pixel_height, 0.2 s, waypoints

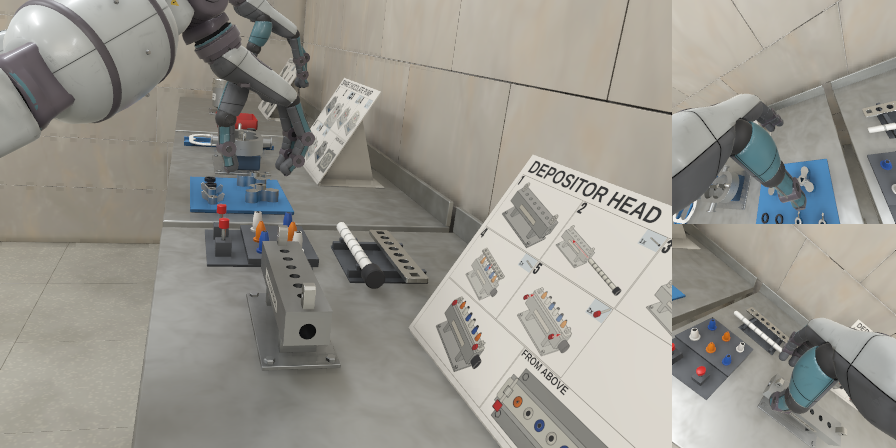R -98 190 914, -1 100 0, 93 1 37, 60, tips 22 17 153, 34 98 155, 9 98 154. L -125 101 1351, 0 100 0, -85 0 -53, 119, tips 21 13 152, 30 -130 154, 6 -130 154. Camera 399, 3 29 96, 100 -9 0

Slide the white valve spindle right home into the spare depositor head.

R306184165500501499501t500500500i500500500m500501500 L272077298
